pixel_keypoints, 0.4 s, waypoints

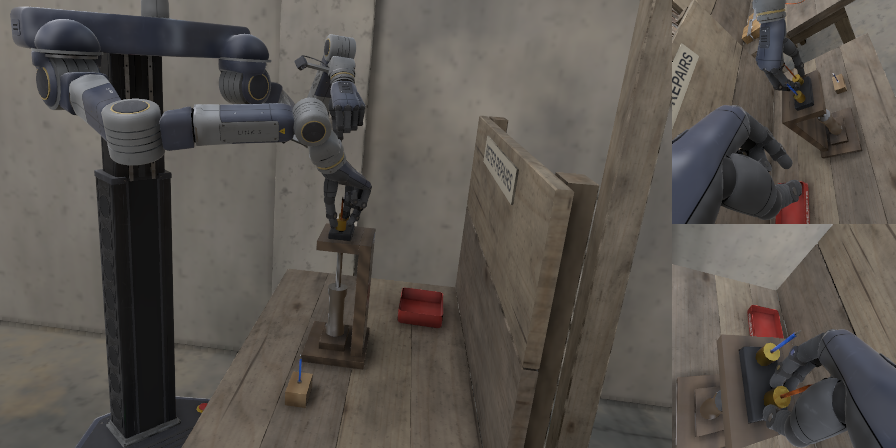R 11 -7 1145, -7 95 29, 70 -17 70, 18, tips 17 30 124, 24 61 125, 6 65 125, -9 40 58, -22 41 53. L 5 -206 1354, -7 95 30, -22 -31 93, 5, tips 15 -32 124, 16 -60 125, 6 -44 74, -10 -40 66, -21 -39 60. Base. Camera 642, 6 -95 -30

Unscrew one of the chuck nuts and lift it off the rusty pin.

R508407500494492509514493493t500500500i500500500m500501500l500500499 L505297500500370502502373497t500500500i500499500m500500500l500500500
